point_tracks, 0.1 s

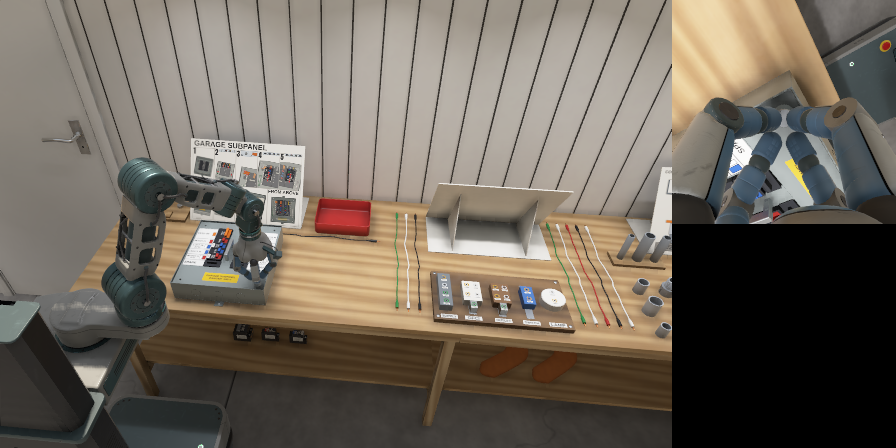R -237 150 1401, -1 76 65, -99 10 -14, 14, tips 0 -16 157, 17 0 158, 0 16 157, -16 0 157. Base. Camera 1939, 1 -76 -65
0: (251.2, 243.8, 1.323)
1: (261.1, 272.8, 1.403)
2: (249.7, 274.1, 1.398)
3: (0.000, -0.016, 0.157)
4: (0.017, 0.000, 0.158)
5: (0.000, 0.016, 0.157)
6: (-0.016, 0.000, 0.157)
base: (0.000, 0.000, 0.000)

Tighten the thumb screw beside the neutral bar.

0: (251.8, 247.2, 1.330)
1: (261.5, 275.5, 1.411)
2: (250.2, 276.8, 1.406)
3: (0.000, -0.017, 0.157)
5: (0.000, 0.017, 0.158)
6: (-0.016, 0.000, 0.158)
